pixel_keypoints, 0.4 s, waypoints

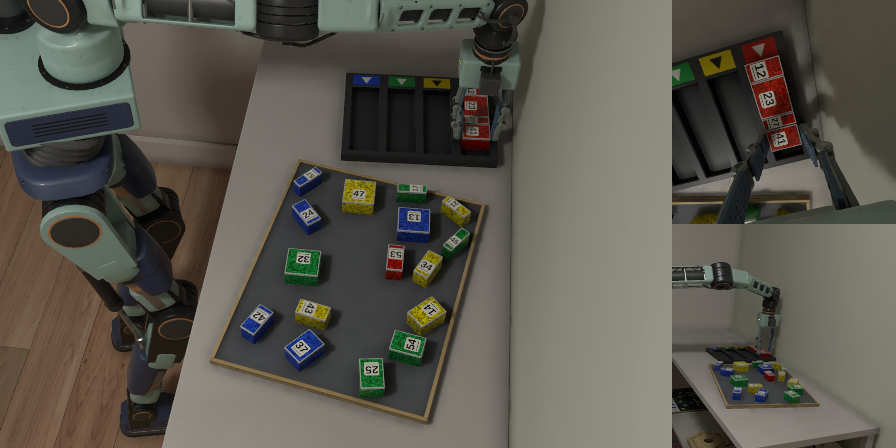R 253 -173 1718, -2 61 79, 100 5 -2, 54. Base. Camera 1288, 2 -62 -79

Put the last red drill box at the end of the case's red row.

R647269479616341481658347479 B500500500
